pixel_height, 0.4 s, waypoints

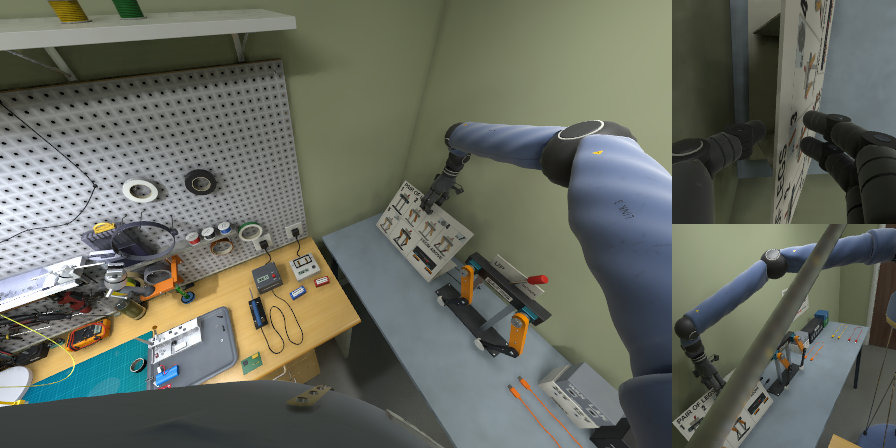R 443 714 771, -13 99 -6, -87 -14 -47, 37, tips 0 -30 177, 15 29 178, -15 29 178. Base. Camera 959, 0 73 68, 100 0 0

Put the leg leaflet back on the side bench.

R431207245500500500489t500505500i500494500m500494500 B500500500
